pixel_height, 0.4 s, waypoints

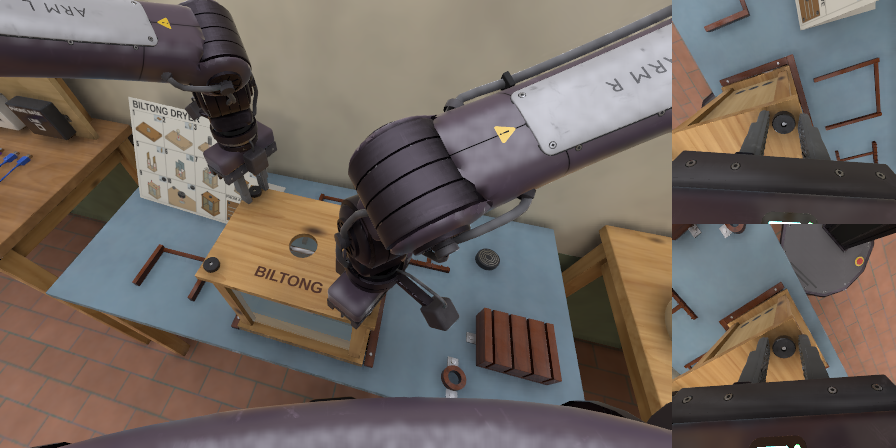R 43 436 164, 0 100 0, -65 0 -76, 33. L -157 436 395, 0 100 0, 62 0 78, 33. Base. Head -4 54. Camera 740, 0 81 58, 100 0 0

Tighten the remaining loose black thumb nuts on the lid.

R364305303500404500500 L253189303500405500500 B500500500
